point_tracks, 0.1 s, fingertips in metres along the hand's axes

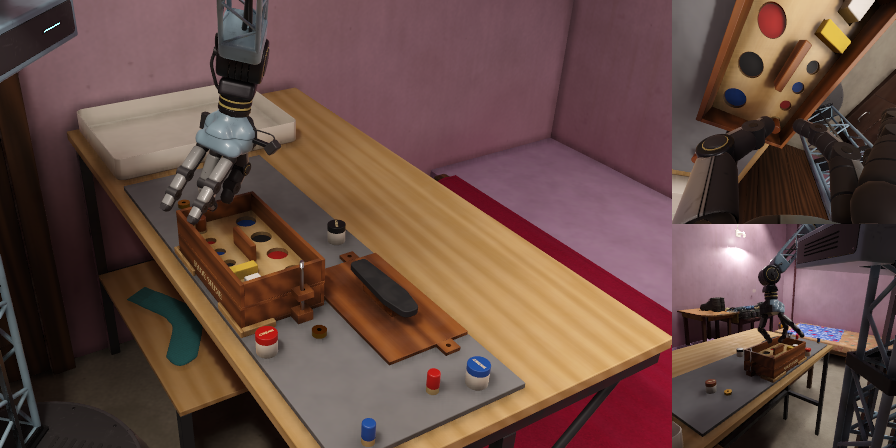R -222 -52 1499, -21 87 45, -47 31 -83, 24, tips 0 -25 176, 30 123 158, 0 23 178, -30 123 158. Camera 891, 2 -86 -51
0: (228.3, 138.3, 1.445)
1: (225.7, 192.6, 1.517)
2: (212.1, 199.2, 1.480)
3 thumb: (0.000, -0.025, 0.176)
4 index: (0.030, 0.123, 0.158)
5 middle: (0.000, 0.023, 0.178)
6 ring: (-0.030, 0.123, 0.158)

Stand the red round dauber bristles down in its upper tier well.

0: (246.1, 144.1, 1.412)
1: (243.7, 199.2, 1.485)
2: (230.2, 206.4, 1.449)
4 index: (0.030, 0.124, 0.158)
5 middle: (0.000, 0.022, 0.178)
6 ring: (-0.030, 0.124, 0.157)
